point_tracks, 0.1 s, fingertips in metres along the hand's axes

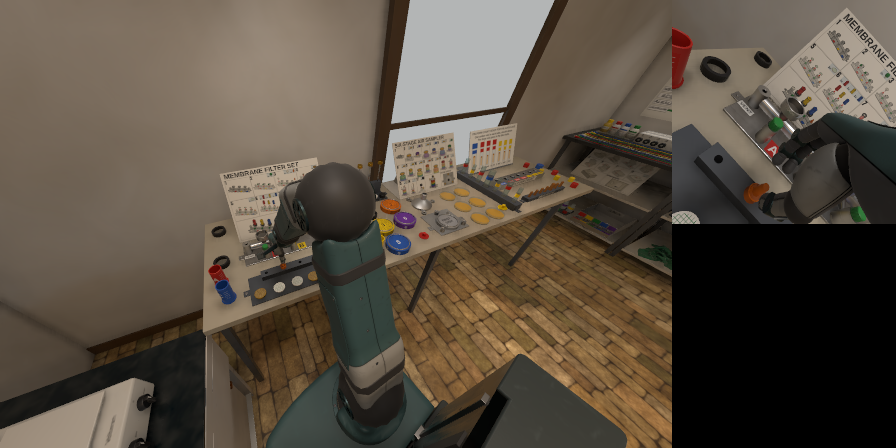R -202 115 809, 0 76 66, -51 -57 65, 33, tips 15 23 124, 24 71 126, 7 71 125. Base. Head -38 41. Camera 709, 0 -76 -65
0: (273.2, 230.3, 0.730)
1: (281.7, 259.7, 0.791)
2: (276.7, 250.0, 0.826)
3 thumb: (0.015, 0.023, 0.124)
4 index: (0.024, 0.071, 0.126)
5 middle: (0.007, 0.071, 0.125)
base: (0.000, 0.000, 0.000)
head: (-0.664, 0.711)

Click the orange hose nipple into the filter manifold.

0: (273.3, 230.7, 0.731)
1: (281.9, 260.0, 0.792)
2: (276.8, 250.2, 0.827)
